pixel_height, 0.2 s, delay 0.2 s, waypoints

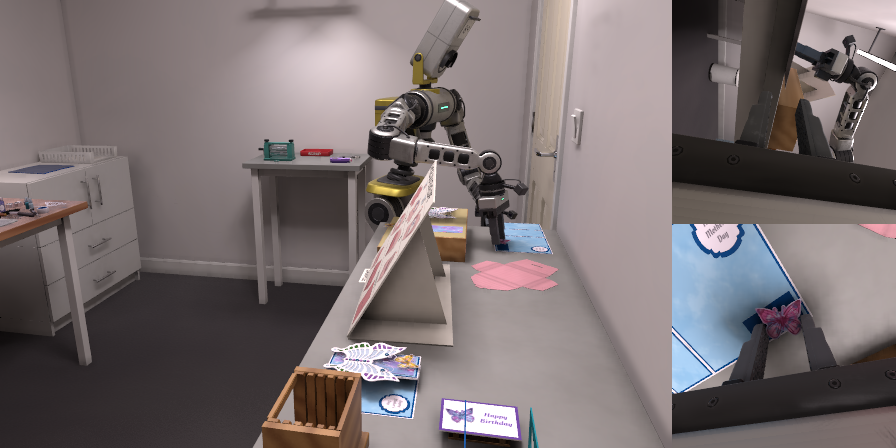R 432 459 1433, 15 98 -10, -55 0 -84, 35. L 489 488 1729, -22 0 -98, 0 -100 0, 26. Base. Camera 488, -1 28 96, 100 2 0

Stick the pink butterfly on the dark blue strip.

R498241018500499501509 L489218000500499500500 B500500500
